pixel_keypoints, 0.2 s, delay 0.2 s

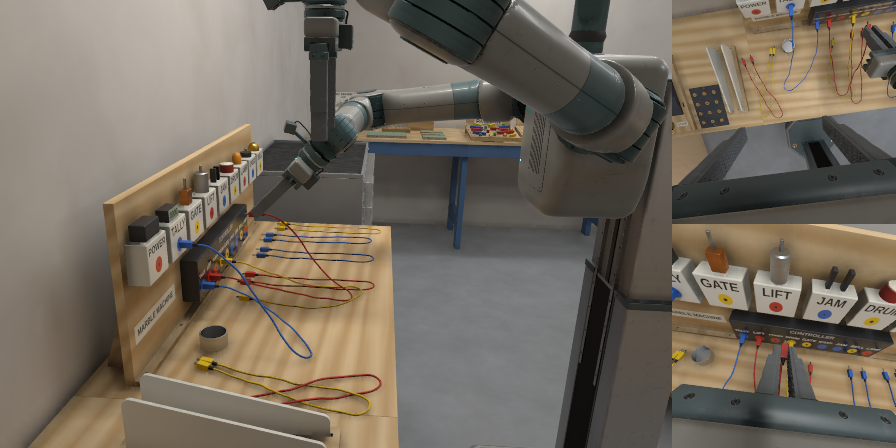R -180 -32 1249, -71 64 28, 9 -32 94, 12. L -20 -160 885, -1 95 31, 8 -31 95, 128. Base. Camera 583, 1 -95 -31

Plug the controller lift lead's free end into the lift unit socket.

R449425482412479487414475478 L487240500 B500500500
